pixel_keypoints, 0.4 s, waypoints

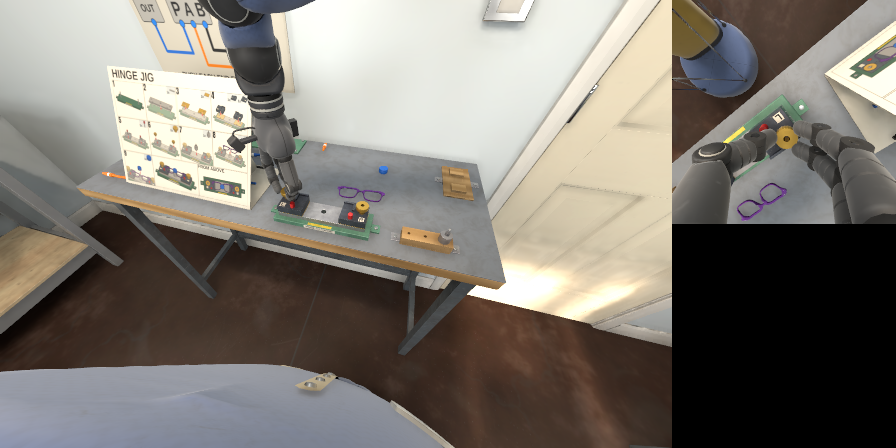R -119 -85 537, 2 66 75, -54 -63 56, 19, tips 0 -20 176, 15 21 178, -15 21 178. Base. Camera 425, 0 -66 -75

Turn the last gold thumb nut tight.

R438375496452450500447439493t500499500i500501500m500501500 B500500500
